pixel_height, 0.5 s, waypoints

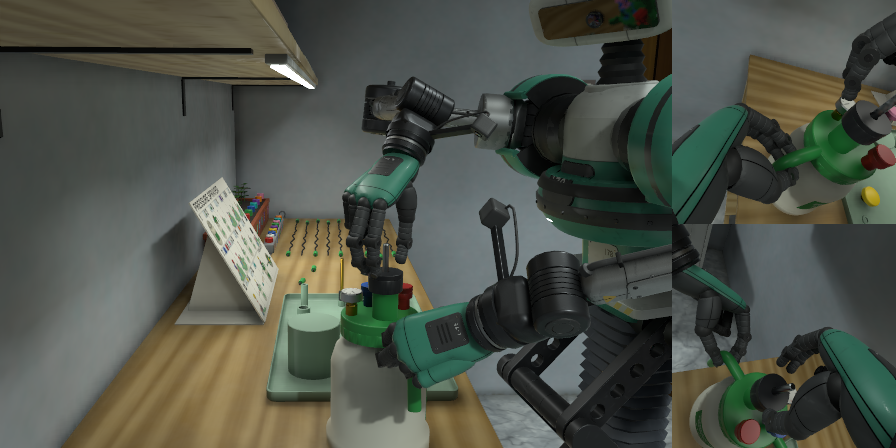R 66 202 761, 1 100 2, -65 2 -76, 51, tips 15 14 124, 23 80 126, 6 80 126, -10 40 66, -22 39 60. L 93 295 691, -5 58 81, 97 -17 18, 10, tips 15 -34 124, 23 -60 125, 5 -60 124, -10 -43 55, -22 -42 50. Base. Camera 474, 0 20 98, 100 -1 0

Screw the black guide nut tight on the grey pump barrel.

R384259272497380499501t500500500i500500500m500500500r500500500l501501499 L410347180500500500490t505470487i497517493m500513494r500501501l501500500 B500500500
